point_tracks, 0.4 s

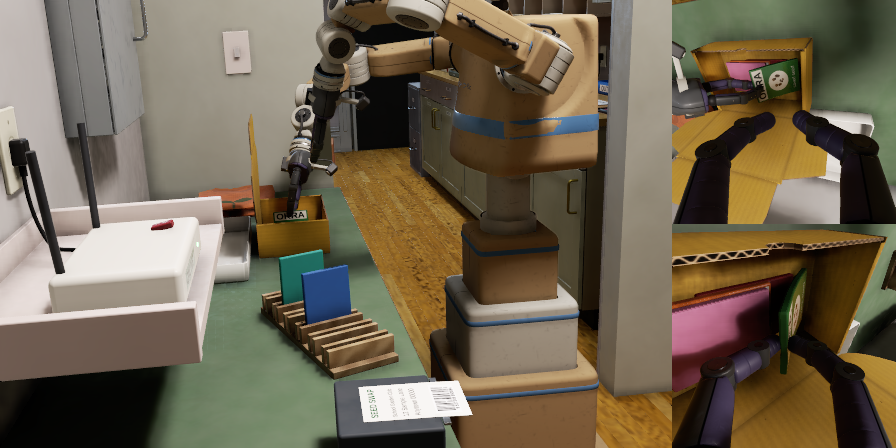R -101 -27 1658, -15 90 -41, 3 -41 -91, 3, tips 0 -10 147, 0 10 147. L -44 -146 1505, -18 82 54, 3 55 -83, 15, tips 0 16 146, 0 -15 146. Base. Camera 484, -6 -96 -27
0: (298.6, 164.5, 1.707)
1: (289.8, 213.3, 1.669)
2: (289.4, 208.9, 1.647)
3: (0.000, -0.010, 0.147)
4: (0.000, 0.010, 0.147)
10: (323.7, 97.1, 1.441)
11: (313.4, 155.3, 1.491)
12: (313.3, 147.2, 1.520)
13: (0.000, 0.016, 0.146)
14: (0.000, -0.015, 0.146)
base: (0.000, 0.000, 0.000)

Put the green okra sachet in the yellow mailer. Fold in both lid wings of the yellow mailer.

0: (298.9, 168.4, 1.714)
1: (290.0, 216.9, 1.675)
2: (289.8, 213.2, 1.656)
3: (0.000, -0.006, 0.145)
4: (0.000, 0.005, 0.144)
10: (323.4, 96.8, 1.441)
11: (313.1, 155.0, 1.491)
12: (313.1, 146.9, 1.520)
